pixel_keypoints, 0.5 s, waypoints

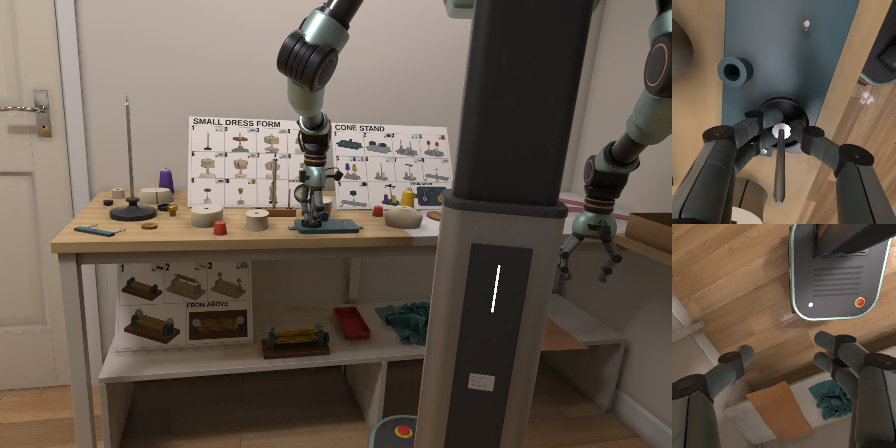R 567 113 1139, -6 96 27, -99 -10 13, 59, tips 0 -39 145, 12 38 146, -12 38 146. L -64 -15 1364, -6 96 27, 39 27 -88, 7, tips 0 13 144, 12 -9 146, -12 -12 146. Base. Camera 1151, 6 -96 -27

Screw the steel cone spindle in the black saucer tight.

R756497500765575499726570500t500500500i500500500m500500500 L476426500472491503477489496t500491496i500507497m500508497 B500500500
